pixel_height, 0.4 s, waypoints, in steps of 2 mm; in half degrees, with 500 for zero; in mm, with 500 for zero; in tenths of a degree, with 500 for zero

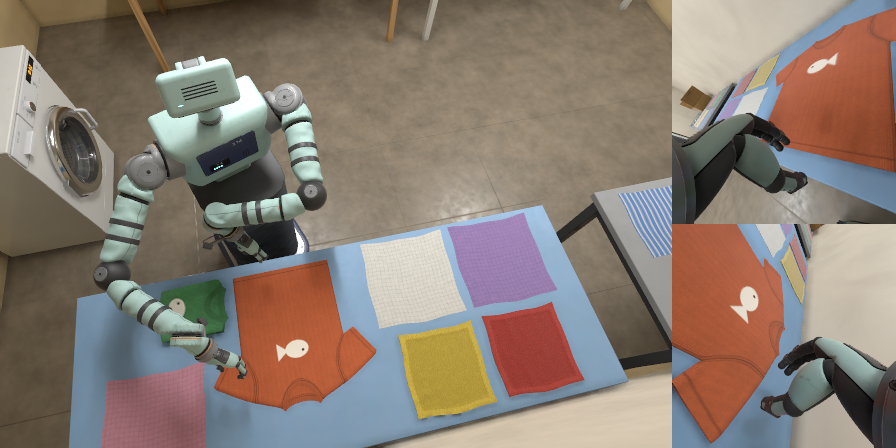R -296 1234 113, -7 93 -37, 98 0 -19, 42, tips 12 12 104, 18 67 105, 4 67 105. L -265 1244 470, 0 100 0, -90 0 43, 42, tips 13 -12 104, 18 -67 105, 4 -67 105. Base. Camera 2147, 0 90 43, 100 0 0

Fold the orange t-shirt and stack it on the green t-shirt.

R230370457500500500501t500500500i500500500m500500500 L252255452500500500501t500500500i500500501m500499500 B560529616
